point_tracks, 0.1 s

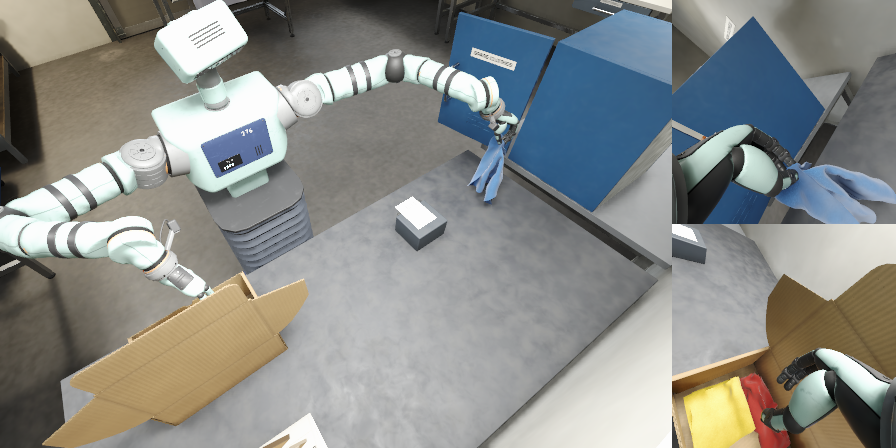R -299 159 751, -5 51 86, 83 49 -25, 35, tips 13 16 104, 18 63 105, 3 64 105. L 507 -254 1021, 14 62 77, -95 30 -7, 1, tips 13 -34 103, 18 -48 104, 3 -48 104. Base. Camera 925, -7 -60 -79
0: (184.0, 273.6, 0.648)
1: (193.1, 287.3, 0.757)
2: (211.0, 300.7, 0.744)
3: (0.013, 0.016, 0.104)
4: (0.018, 0.063, 0.105)
5: (0.003, 0.064, 0.105)
10: (511.5, 104.8, 0.928)
11: (497.6, 140.9, 1.020)
12: (504.1, 138.9, 1.022)
13: (0.013, -0.034, 0.103)
14: (0.018, -0.048, 0.104)
15: (0.003, -0.048, 0.104)
base: (0.000, 0.000, 0.000)

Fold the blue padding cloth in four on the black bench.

0: (184.1, 273.6, 0.647)
1: (193.1, 287.3, 0.756)
2: (211.3, 300.8, 0.743)
3: (0.013, 0.015, 0.105)
4: (0.018, 0.063, 0.106)
10: (511.9, 104.4, 0.927)
11: (498.3, 140.6, 1.019)
12: (504.3, 138.7, 1.020)
13: (0.013, -0.039, 0.101)
14: (0.018, -0.045, 0.103)
15: (0.003, -0.049, 0.104)
